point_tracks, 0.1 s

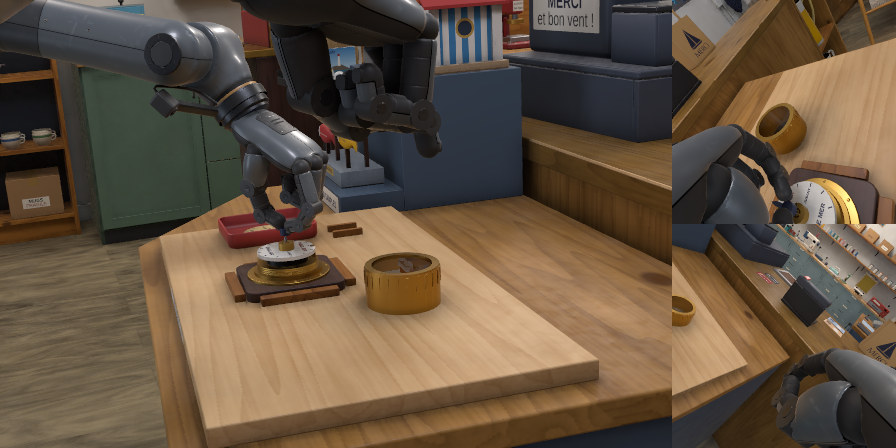R 15 -31 533, 14 94 31, 80 -29 53, 0, tips 35 77 95, 30 110 120, 6 40 65, -13 38 60. L -53 7 1034, 6 96 27, -88 -8 47, 0, tips 16 -34 108, 25 -55 109, 6 -45 64, -14 -43 56. Camera 1195, -7 -96 -26
0: (332.5, -44.7, 0.496)
1: (347.3, 173.2, 0.528)
2: (374.4, 164.3, 0.538)
3: (0.035, 0.077, 0.095)
4: (0.030, 0.110, 0.120)
5: (0.006, 0.040, 0.065)
6: (-0.013, 0.038, 0.060)
10: (279.8, 123.2, 1.002)
11: (280.2, 228.3, 1.039)
12: (295.4, 229.7, 1.029)
13: (0.016, -0.034, 0.108)
14: (0.025, -0.055, 0.109)
15: (0.006, -0.045, 0.064)
16: (-0.014, -0.043, 0.056)

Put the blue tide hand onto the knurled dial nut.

0: (332.1, -45.0, 0.496)
1: (347.0, 173.0, 0.528)
2: (374.1, 164.2, 0.538)
6: (-0.013, 0.037, 0.060)
10: (280.5, 126.0, 1.003)
11: (280.5, 230.9, 1.039)
12: (295.7, 232.4, 1.030)
13: (0.019, -0.041, 0.105)
14: (0.024, -0.048, 0.105)
